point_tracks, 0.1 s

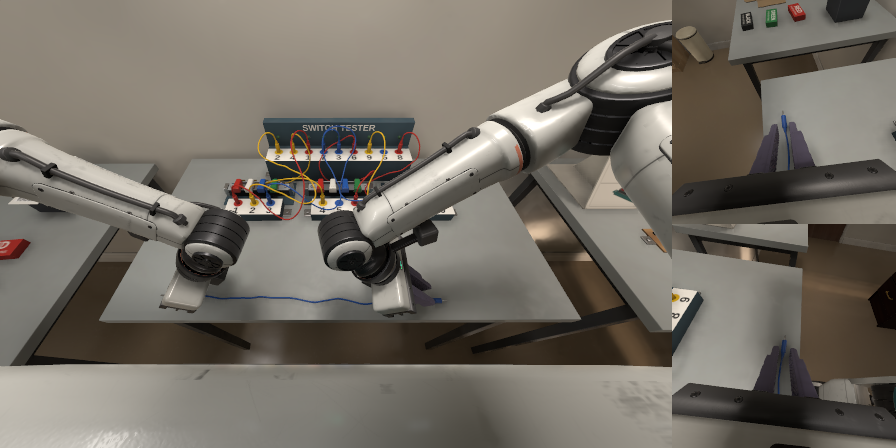R 176 139 445, 64 45 62, -2 81 -58, 19. L -317 131 451, -65 44 63, 2 -81 58, 20. Base. Head 0 54. Camera 491, 0 -58 -81
0: (395.0, 273.8, 0.371)
1: (421.8, 283.2, 0.456)
2: (426.0, 302.8, 0.434)
10: (192.1, 269.9, 0.376)
11: (181.6, 278.6, 0.462)
12: (173.2, 298.0, 0.439)
base: (0.000, 0.000, 0.000)
head: (0.001, 0.948)

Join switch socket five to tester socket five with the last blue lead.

0: (395.4, 274.0, 0.372)
1: (422.1, 283.3, 0.457)
2: (426.3, 303.0, 0.435)
10: (191.8, 270.1, 0.376)
11: (181.6, 278.7, 0.463)
12: (173.2, 298.1, 0.440)
head: (-0.001, 0.947)
